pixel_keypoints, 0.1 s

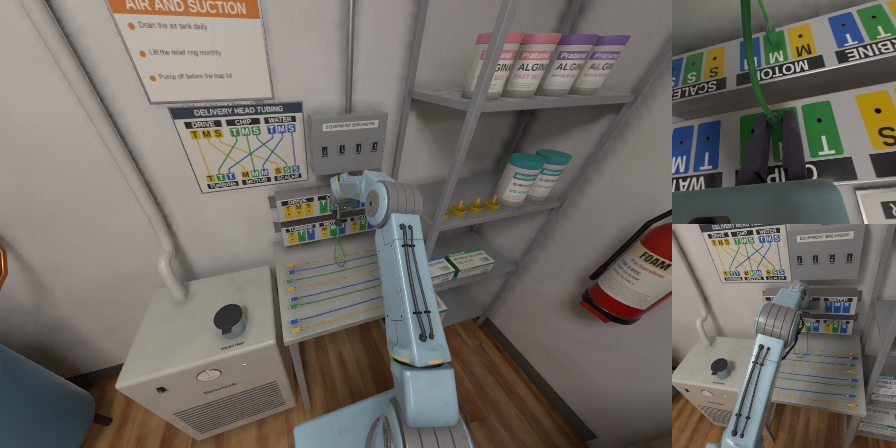R -6 -56 956, -16 38 91, -96 16 -23, 13. Camera 736, 0 -80 -59

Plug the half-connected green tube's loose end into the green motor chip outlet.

R501456511499477508495478511
